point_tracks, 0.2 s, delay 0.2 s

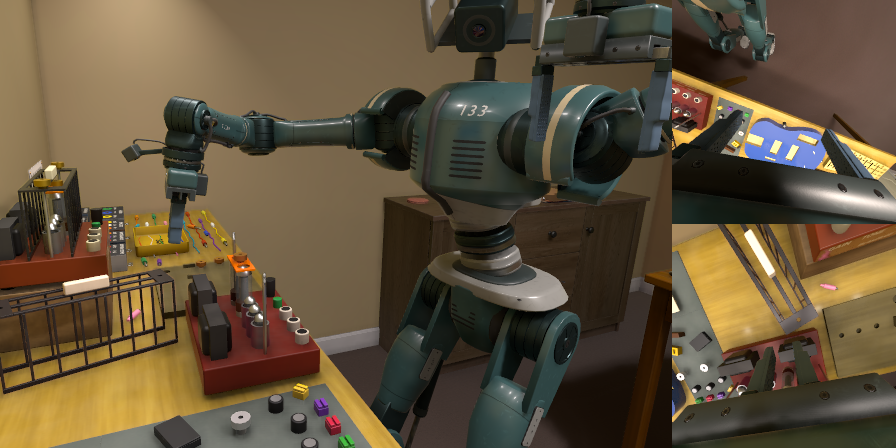R -289 18 850, -17 97 19, -35 -24 91, 25. L 272 -96 511, -3 97 25, 56 22 -80, 110. Base. Camera 437, 2 -97 -25
0: (180.9, 166.8, 0.827)
1: (174.1, 236.4, 0.829)
2: (173.1, 229.9, 0.870)
10: (606.4, 13.3, 0.481)
11: (653.8, 138.2, 0.459)
12: (533.8, 129.6, 0.563)
base: (0.000, 0.000, 0.000)

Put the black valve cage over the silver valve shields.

0: (129.0, 177.4, 0.806)
1: (113.6, 248.3, 0.796)
2: (109.1, 241.6, 0.832)
10: (606.4, 14.0, 0.481)
11: (653.6, 138.8, 0.459)
12: (533.7, 130.2, 0.563)
